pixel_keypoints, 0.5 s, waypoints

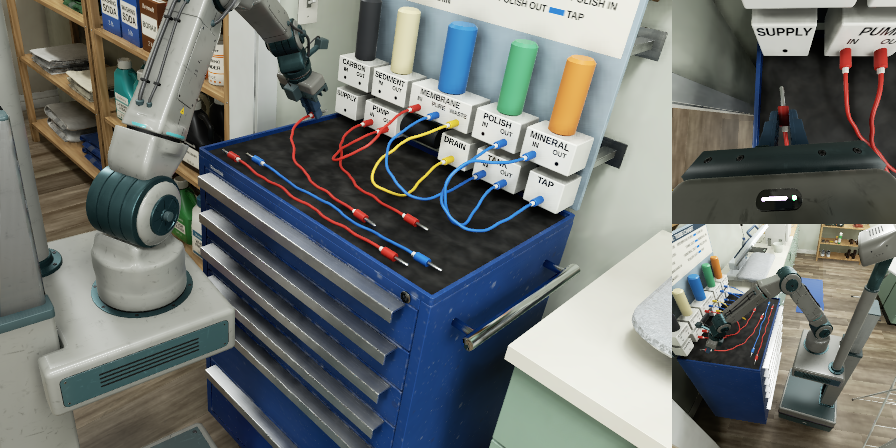R -54 -273 1484, 26 57 78, 75 39 -53, 14. Base. Camera 588, 8 -85 -51

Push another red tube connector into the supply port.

R470275520483328514488333518 B500500500
